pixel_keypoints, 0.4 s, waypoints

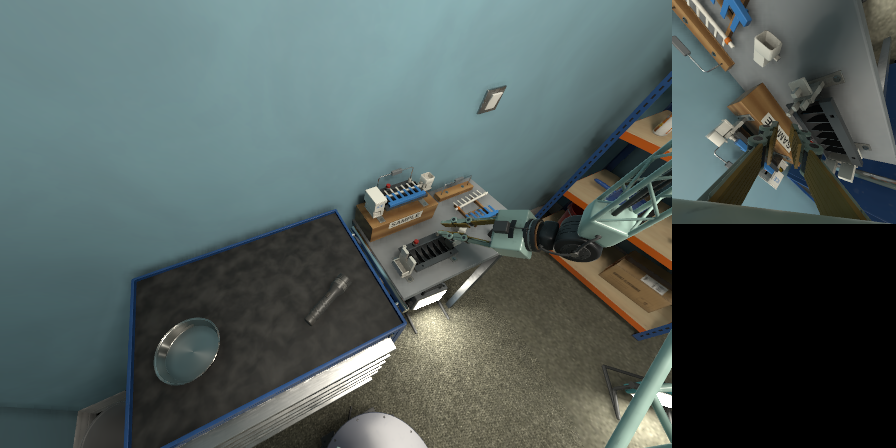R 391 17 884, -57 -5 82, -33 93 -17, 23. Camera 819, 0 -62 -78

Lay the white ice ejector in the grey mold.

R649472528621473541621491543
